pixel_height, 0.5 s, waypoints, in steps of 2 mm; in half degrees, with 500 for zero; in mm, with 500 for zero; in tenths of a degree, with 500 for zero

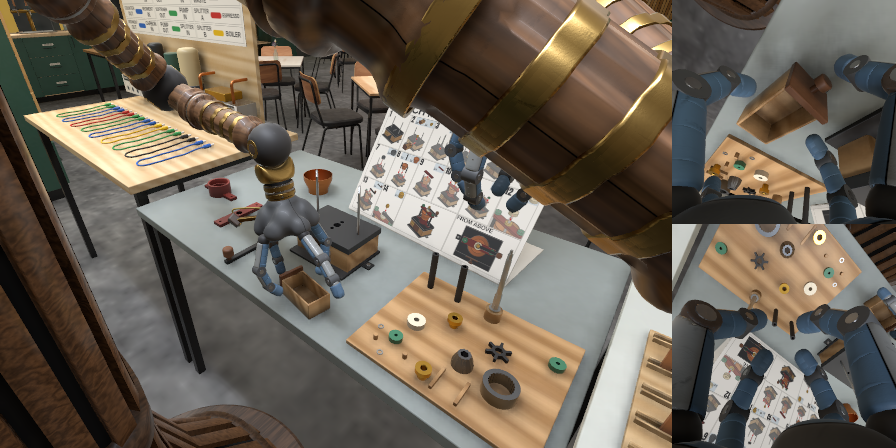R 231 252 508, 0 100 0, -69 0 73, 51, tips 0 -38 179, 32 0 179, 0 32 179, -32 0 178. L -79 511 622, 16 97 -20, -61 26 75, 195, tips 0 80 179, 52 0 179, 0 -139 161, -52 0 179. Base. Camera 1343, 0 52 85, 100 0 0

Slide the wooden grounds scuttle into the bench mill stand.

R489191545500500500492t500506500i501500500m500501500r499500500 L298281410500500500500t500499500i501500500m500499499r499500500 B500500500
